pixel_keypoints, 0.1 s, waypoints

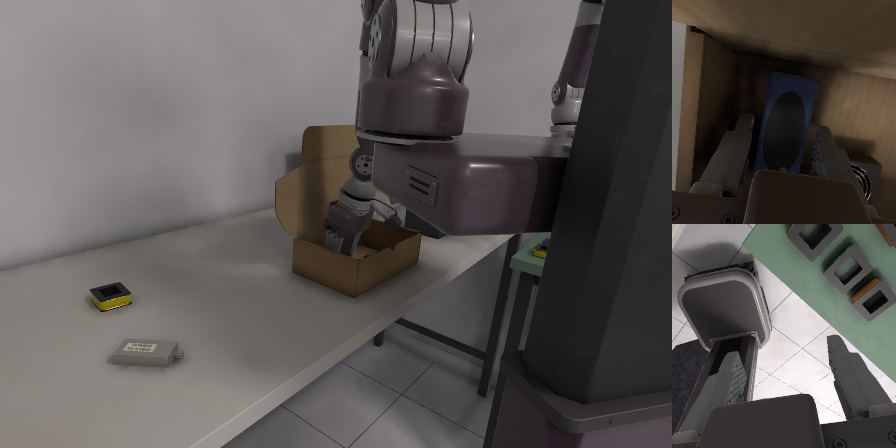R 513 -69 987, -3 99 15, 96 -2 27, 72. L 1 71 902, -27 85 45, 63 -20 75, 51. Base. Camera 379, 7 -95 -30

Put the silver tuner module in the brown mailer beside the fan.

R727374499705453499738454499 L519420470513495472491506470 B500500500
